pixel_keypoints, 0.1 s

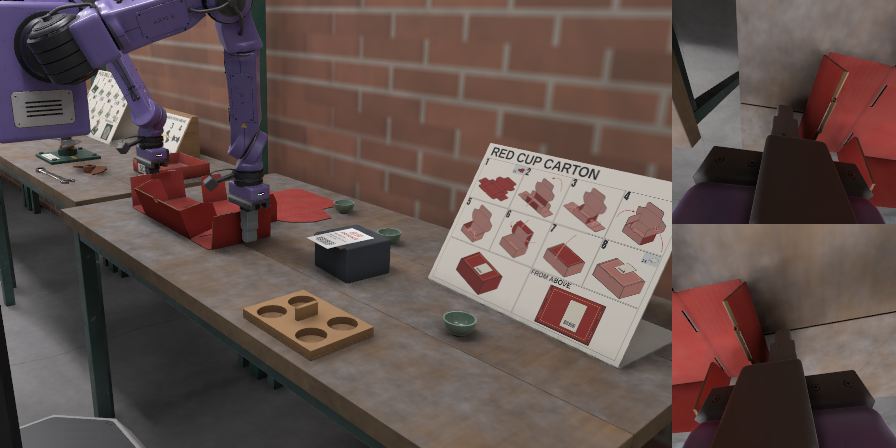R -195 26 1470, -2 95 30, 64 24 -73, 0. L -511 -95 1827, -2 95 30, 64 25 -73, 0. Base. Camera 509, 2 -95 -31

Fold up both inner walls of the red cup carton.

R411440500411515500416519500 L316386500320450500317448500 B500500500
